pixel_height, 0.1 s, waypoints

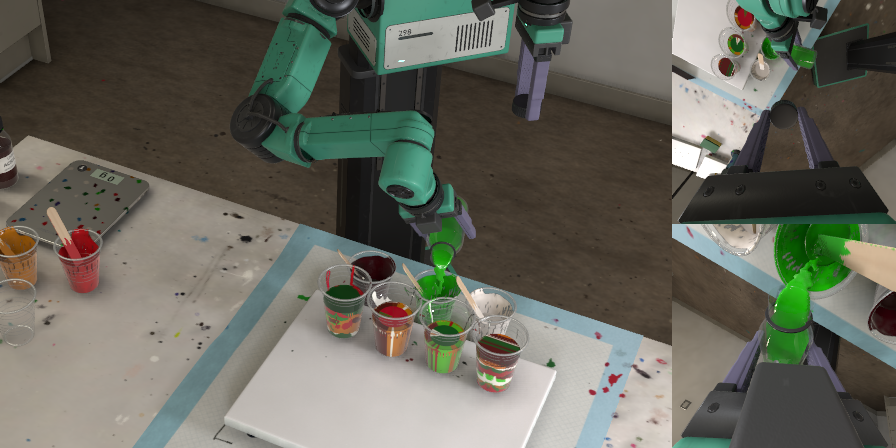R 204 1148 1366, 38 83 40, -92 34 17, 56. L 287 868 1327, 0 100 0, -18 0 98, 39. Camera 1264, 1 64 77, 100 -2 0

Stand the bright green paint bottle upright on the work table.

R449233117498500500490 L526101396500502500490
